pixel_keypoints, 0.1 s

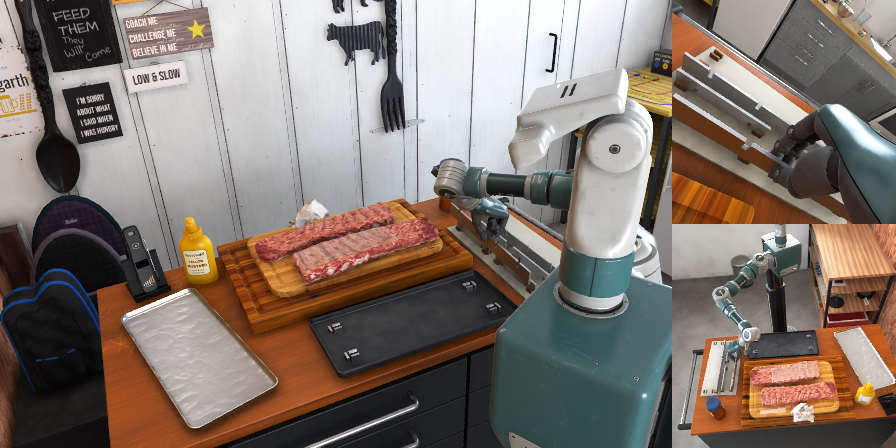R 378 28 1433, 12 83 54, 93 -28 22, 0, tips 15 39 124, 24 54 126, 6 53 126, -10 41 57, -21 40 52. Base. Camera 826, -8 -87 -48

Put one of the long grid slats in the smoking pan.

R648449493643514494650509494t502517494i498491496m499491495r500501499l500500500 B500500500
